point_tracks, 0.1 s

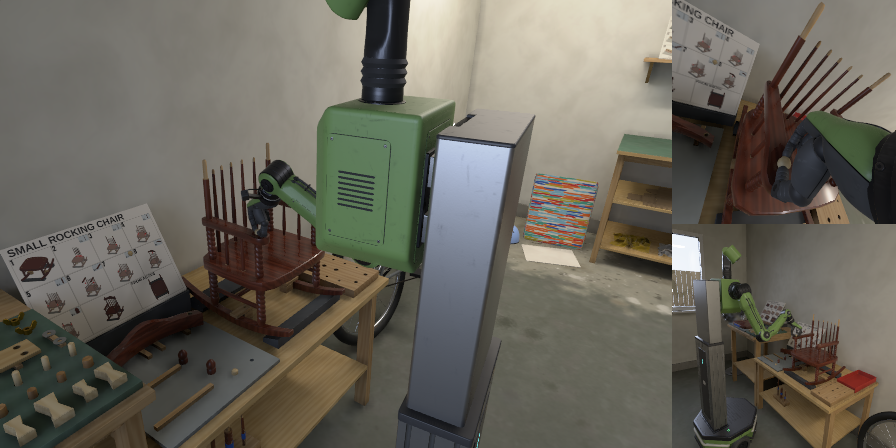R -217 29 1285, -3 92 39, -49 -36 80, 7, tips 17 29 106, 18 57 108, 7 44 64, -11 42 57. Base. Camera 838, 3 -92 -39
0: (255.6, 192.8, 1.238)
1: (259.0, 235.2, 1.274)
2: (255.6, 231.5, 1.296)
3: (0.017, 0.029, 0.106)
4: (0.018, 0.057, 0.108)
5: (0.007, 0.044, 0.064)
6: (-0.011, 0.042, 0.057)
base: (0.000, 0.000, 0.000)

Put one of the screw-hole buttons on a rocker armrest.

0: (255.9, 192.9, 1.238)
1: (259.1, 235.1, 1.275)
2: (256.0, 231.9, 1.294)
3: (0.017, 0.030, 0.105)
4: (0.018, 0.055, 0.107)
